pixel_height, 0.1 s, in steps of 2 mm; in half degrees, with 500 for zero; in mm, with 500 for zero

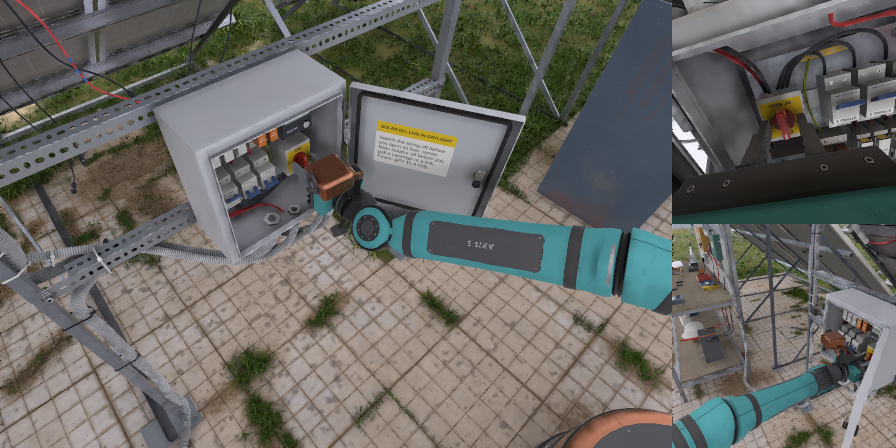R -69 605 634, -65 0 76, -76 -4 -65, 36. Camera 1593, -1 79 62, 100 1 0

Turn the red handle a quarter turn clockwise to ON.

R311169494500500500500
